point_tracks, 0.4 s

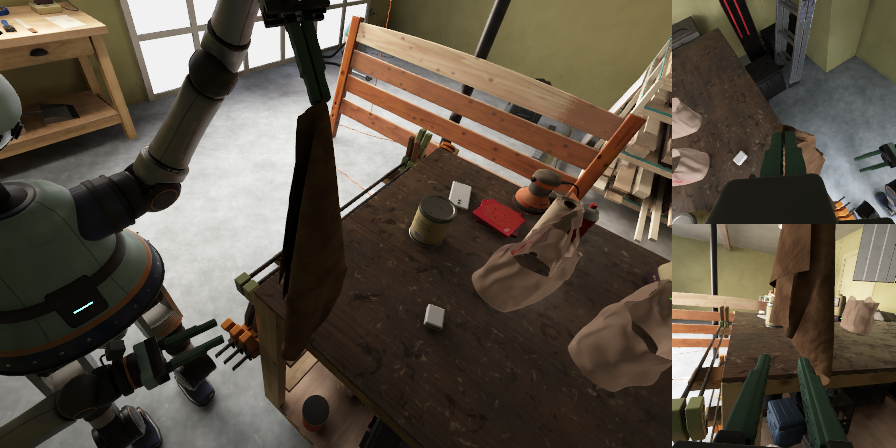R -248 222 669, 83 -33 45, 55 64 -54, 30. L -22 -170 427, 27 96 10, -92 29 -26, 2. Camera 1714, 12 -69 -71
0: (149.2, 362.3, 0.615)
1: (209.0, 321.9, 0.683)
2: (217.4, 341.9, 0.656)
10: (291.5, -2.2, 0.415)
11: (309.8, 93.9, 0.424)
12: (325.6, 90.8, 0.430)

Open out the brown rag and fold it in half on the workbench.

0: (149.6, 362.0, 0.615)
1: (209.2, 321.6, 0.683)
2: (217.7, 341.6, 0.656)
10: (291.7, -2.3, 0.415)
11: (310.5, 93.7, 0.424)
12: (325.0, 90.8, 0.429)
